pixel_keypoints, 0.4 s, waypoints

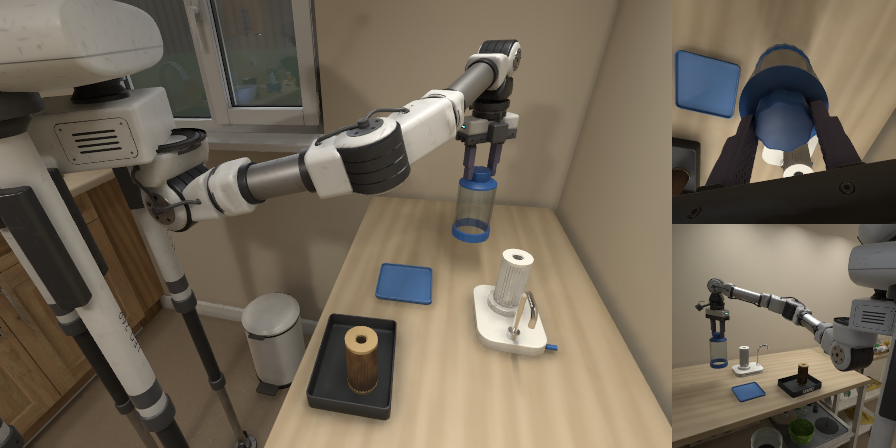R 318 -116 744, 7 86 50, 97 -18 17, 46. Base. Camera 555, -6 -86 -50

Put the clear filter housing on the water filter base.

R670299392652399386665388415 B500500500
